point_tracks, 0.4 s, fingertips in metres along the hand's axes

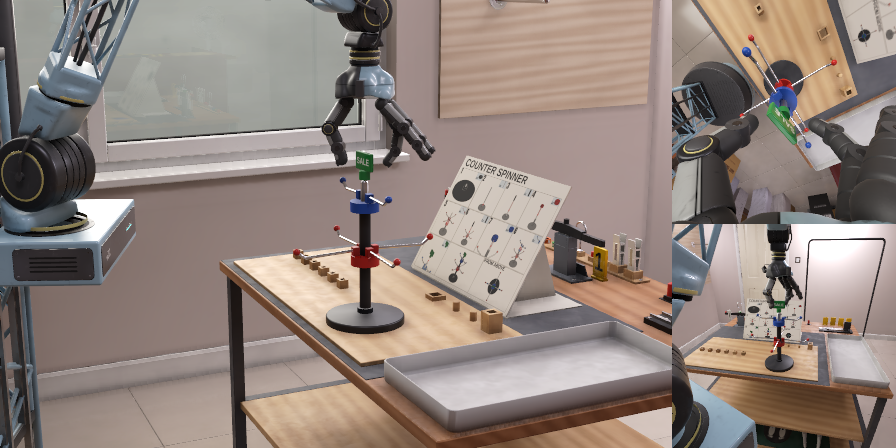R 57 -135 2045, 1 97 23, 98 3 -18, 69, tips 0 -47 176, 30 122 159, 0 45 178, -30 121 160. Base. Camera 702, -1 -97 -24
0: (363.9, 92.7, 2.017)
1: (341.9, 153.7, 2.053)
2: (386.7, 154.6, 2.036)
3 thumb: (0.000, -0.047, 0.176)
4 index: (0.030, 0.122, 0.159)
5 middle: (0.000, 0.045, 0.178)
6 ring: (-0.030, 0.121, 0.160)
base: (0.000, 0.000, 0.000)

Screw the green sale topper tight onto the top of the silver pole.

0: (363.9, 92.7, 2.018)
1: (343.8, 156.1, 2.025)
2: (383.5, 152.3, 2.066)
4 index: (0.030, 0.125, 0.156)
6 ring: (-0.030, 0.124, 0.158)
